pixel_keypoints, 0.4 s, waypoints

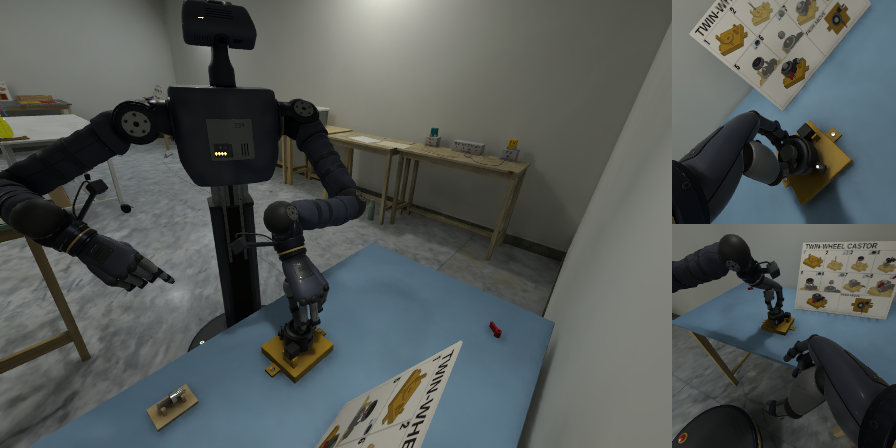R -390 106 658, 32 50 81, 82 29 -50, 45, tips 15 5 124, 15 88 125, 6 43 74, -10 40 66, -21 39 59. L -75 205 635, -5 90 44, -59 -38 71, 18, tips 16 -30 124, 24 -64 125, 6 -62 125, -10 -40 62, -21 -39 55. Base. Camera 549, 5 -90 -44

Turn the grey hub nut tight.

R272535500t500500500i500500500m500501499r500500500l501500500 L464573499465638493463649504t501479493i498513496m500509496r500499495l500499497 B500500500
